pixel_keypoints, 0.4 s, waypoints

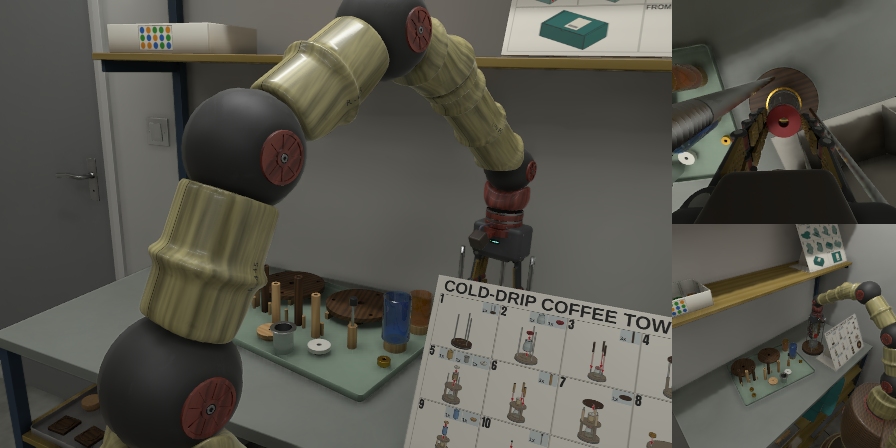R 293 170 988, -2 96 28, 72 21 -66, 54. Base. Camera 1397, 2 -96 -28

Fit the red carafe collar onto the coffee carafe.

R662553503639634500670651507 B500500500
